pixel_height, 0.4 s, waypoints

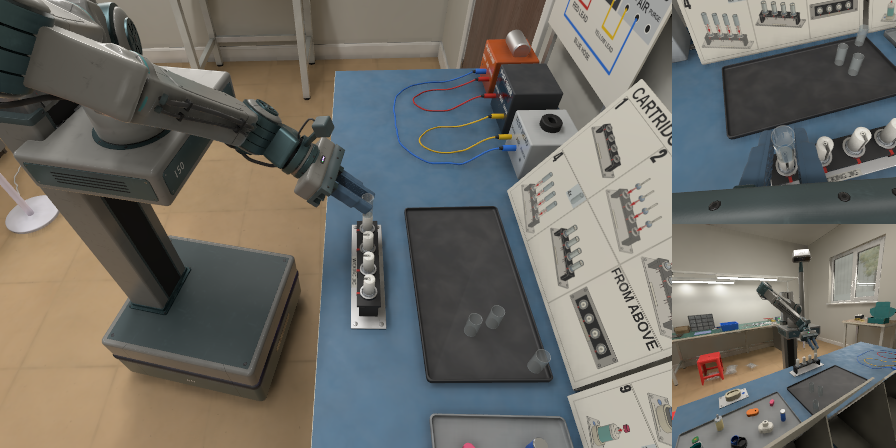R 30 529 508, 78 60 -17, -21 0 -98, 20. Base. Camera 652, -3 76 65, 100 4 0

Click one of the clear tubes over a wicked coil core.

R364202116500500500480 B500500500
